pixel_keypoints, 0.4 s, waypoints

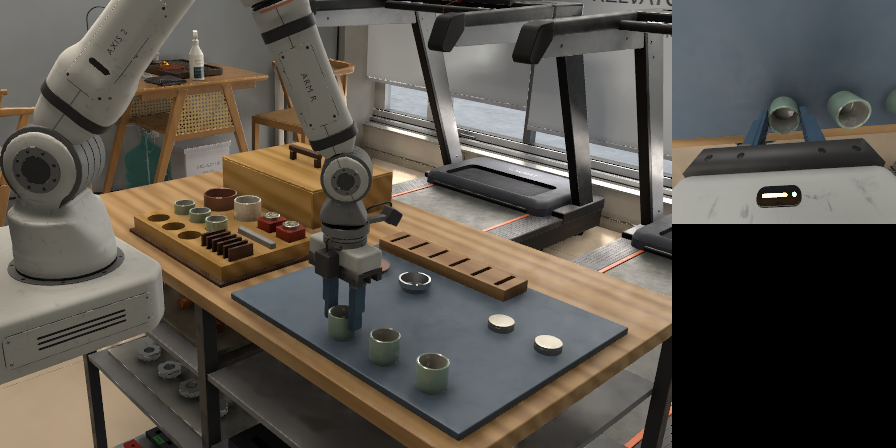R 11 138 1074, -2 94 35, 66 28 -70, 43. Base. Camera 554, 2 -94 -35

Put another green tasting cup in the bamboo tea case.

R507507496492607495518628498
